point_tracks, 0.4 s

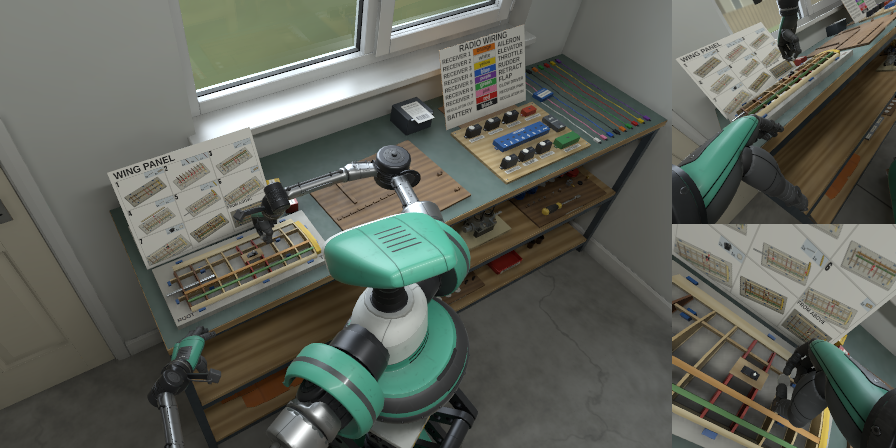R -209 44 1515, 5 81 59, -52 -48 71, 6, tips 18 31 107, 18 60 108, 6 44 66, -10 41 59, -22 41 54. L -324 340 1331, 19 42 89, 9 89 -44, 96, tips 15 12 123, 21 -106 124, 4 -106 125, -13 -107 122, -28 -104 102. Base. Camera 2106, 4 -66 -75
0: (257.9, 204.1, 1.445)
1: (265.3, 240.4, 1.506)
2: (261.6, 236.0, 1.524)
3: (0.018, 0.031, 0.107)
4: (0.018, 0.060, 0.108)
5: (0.006, 0.044, 0.066)
6: (-0.010, 0.041, 0.059)
7: (-0.022, 0.041, 0.054)
10: (188.1, 345.7, 1.225)
11: (208.4, 378.8, 1.306)
12: (209.3, 333.3, 1.357)
13: (0.015, 0.012, 0.123)
14: (0.021, -0.106, 0.124)
15: (0.004, -0.106, 0.125)
16: (-0.013, -0.107, 0.122)
17: (-0.028, -0.104, 0.102)
base: (0.000, 0.000, 0.000)

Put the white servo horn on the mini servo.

0: (247.2, 212.9, 1.436)
1: (254.8, 249.5, 1.495)
2: (251.7, 245.6, 1.511)
3: (0.018, 0.034, 0.105)
4: (0.019, 0.058, 0.107)
5: (0.006, 0.044, 0.067)
6: (-0.010, 0.041, 0.060)
7: (-0.021, 0.041, 0.053)
